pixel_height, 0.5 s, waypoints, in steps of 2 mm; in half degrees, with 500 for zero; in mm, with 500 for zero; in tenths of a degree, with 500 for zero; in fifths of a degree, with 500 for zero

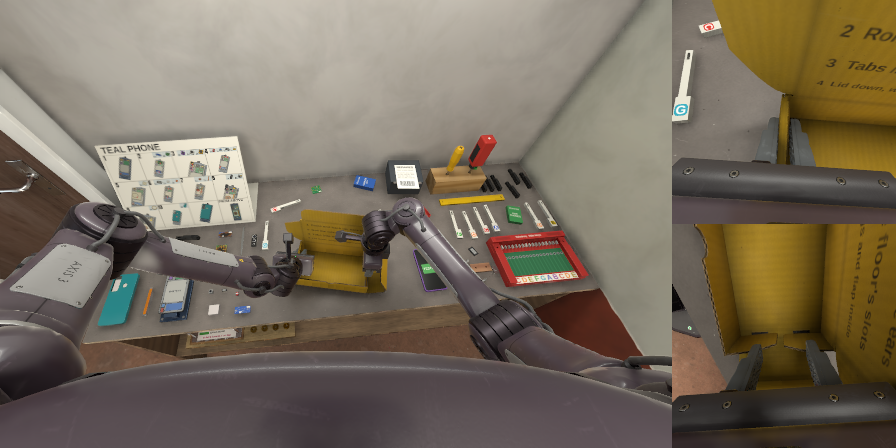R 98 745 334, 0 100 1, 8 -1 100, 49. L -111 777 388, 9 71 70, 99 0 -13, 11. Base. Head 0 57. Camera 1613, 0 84 54, 100 0 0

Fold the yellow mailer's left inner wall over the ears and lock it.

R368265431499500500501 L300252416500500500497 B500500500 E501500
